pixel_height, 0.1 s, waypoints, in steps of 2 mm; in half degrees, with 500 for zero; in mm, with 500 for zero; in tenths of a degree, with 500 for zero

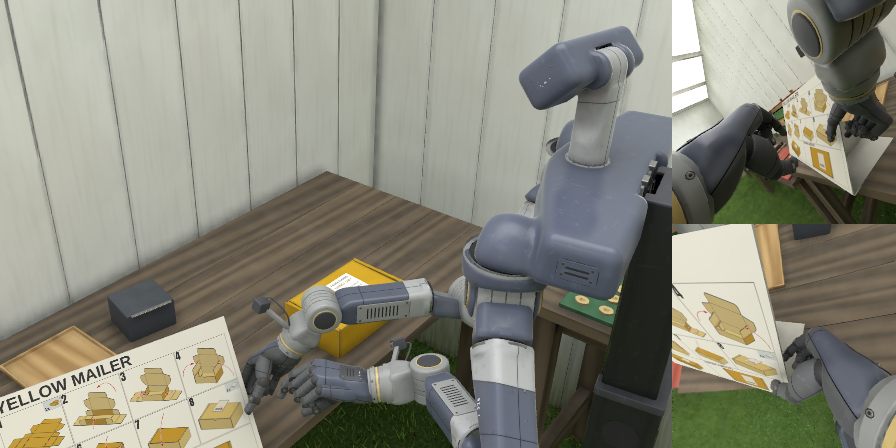R -167 991 1044, -37 64 -67, -48 49 73, 20, tips 15 22 124, 15 71 125, 6 43 74, -10 40 66, -21 39 59. L -65 906 964, -71 71 0, 71 71 0, 24, tips 15 -20 124, 15 -75 126, 6 -43 74, -10 -40 66, -22 -39 60. Base. Camera 1904, 0 50 87, 100 0 0

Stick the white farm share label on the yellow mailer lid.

R243403457500499500494t500505500i500496500m500500500r500500500l500500500 L295401499500500500501t500500500i500500500m500499499r500500500l500500499 B500500500
